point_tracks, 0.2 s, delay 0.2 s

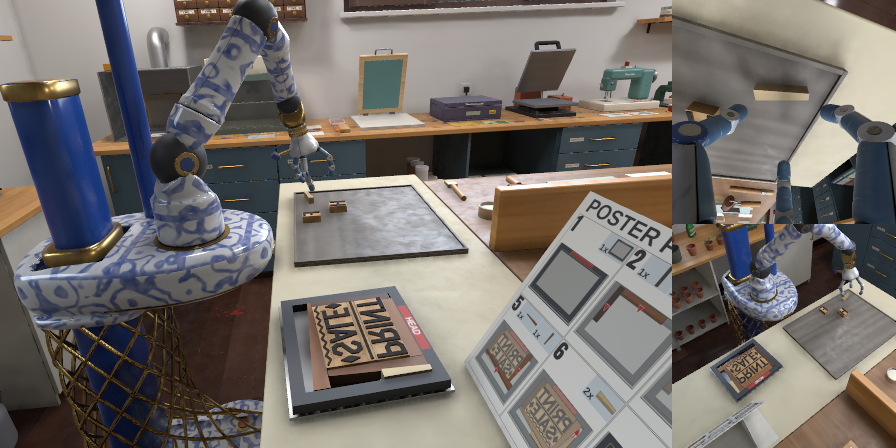R -67 -140 1326, 29 84 45, 14 -50 85, 92, tips 0 -54 147, 47 27 147, -47 27 146. Base. Camera 452, -4 -92 -39
0: (301.3, 142.5, 1.272)
1: (310.4, 185.8, 1.278)
2: (316.8, 171.0, 1.374)
3: (0.000, -0.054, 0.147)
4: (0.047, 0.027, 0.147)
5: (-0.047, 0.027, 0.146)
base: (0.000, 0.000, 0.000)

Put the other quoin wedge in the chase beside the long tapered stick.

0: (301.4, 149.7, 1.277)
1: (310.4, 192.8, 1.283)
2: (316.8, 177.5, 1.379)
